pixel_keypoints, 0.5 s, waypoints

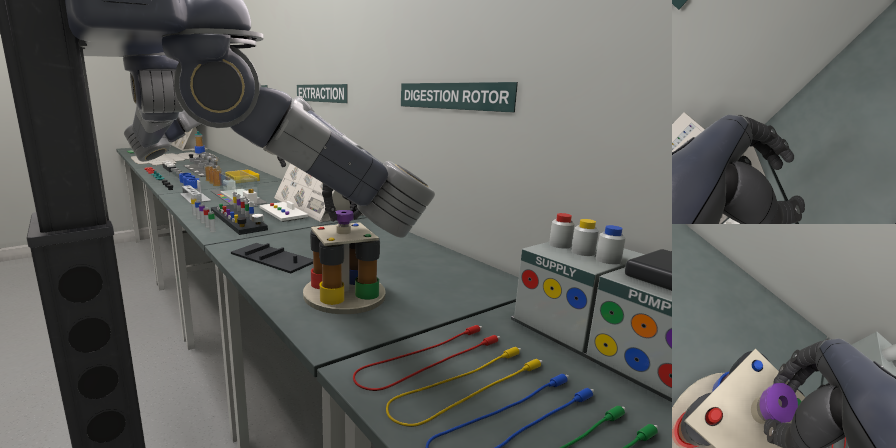R 17 -23 1010, 1 96 29, 88 -14 45, 32, tips 14 23 124, 24 70 125, 6 70 125, -10 42 56, -22 42 51. L -128 -180 1340, 1 96 29, -93 11 -34, 36, tips 15 -21 124, 24 -72 126, 6 -73 125, -10 -40 66, -21 -39 60. Base. Camera 1245, -1 -96 -29

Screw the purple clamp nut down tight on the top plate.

R508401500494483505520481495t500498500i500502500m500501500r500500500l500500500 L454344500445407499466405501t500500500i500500500r500500499l500500500 B500500500
